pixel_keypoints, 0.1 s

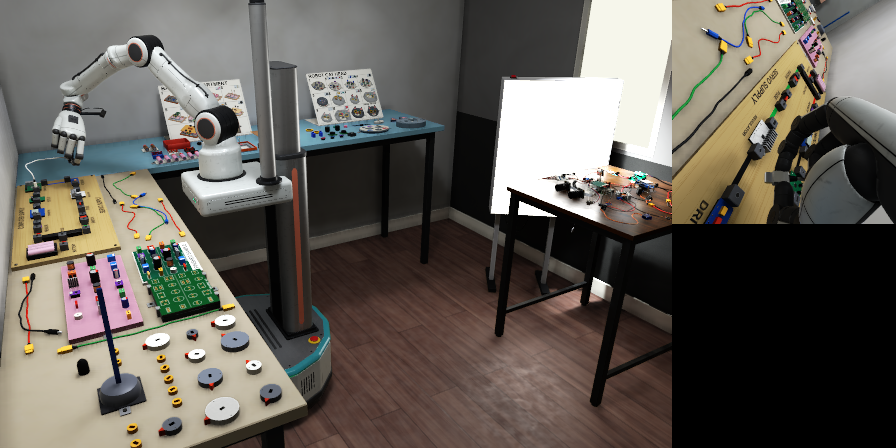R -988 -221 2018, -28 95 16, 49 29 -82, 0, tips 23 51 154, 32 80 157, 9 64 89, -15 61 80, -31 60 72. Base. Camera 1516, -2 -92 -39

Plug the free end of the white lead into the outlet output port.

R239365493226408489226411484t504517492i497484490m500500500r500500500l501500500 B500500500
